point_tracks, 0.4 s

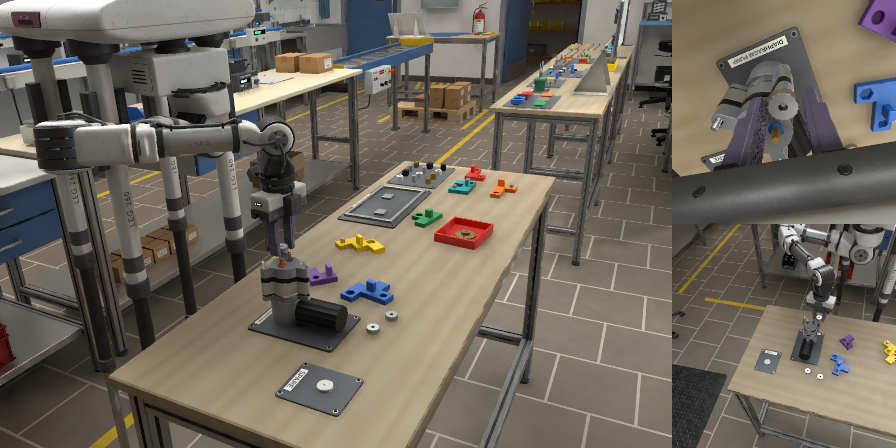R -106 44 1155, 3 92 38, 60 -32 73, 31. Base. Camera 628, -4 -92 -39
0: (277.3, 187.9, 1.109)
1: (272.7, 249.6, 1.136)
2: (290.0, 240.6, 1.173)
base: (0.000, 0.000, 0.000)

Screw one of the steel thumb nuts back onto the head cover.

0: (277.1, 187.6, 1.109)
1: (284.9, 249.8, 1.132)
2: (277.8, 240.0, 1.177)
